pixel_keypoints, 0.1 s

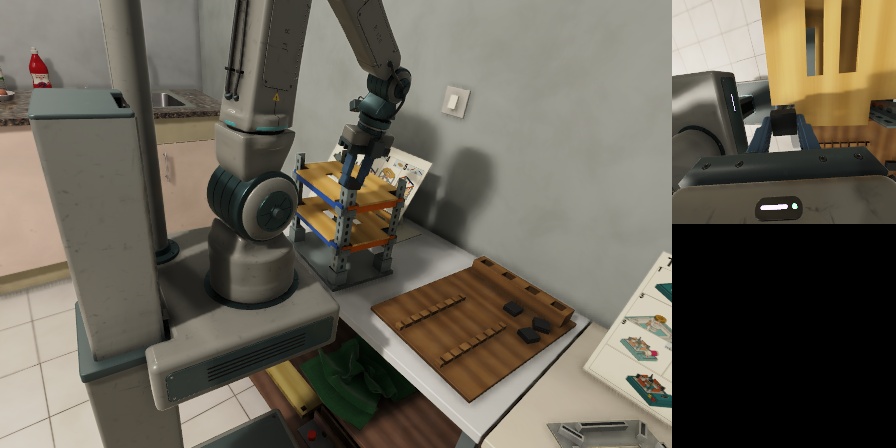R 37 -101 852, -31 82 49, 81 -4 58, 34. Base. Camera 604, 11 -88 -47

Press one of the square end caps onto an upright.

R531360500506433504521433497 B500500500
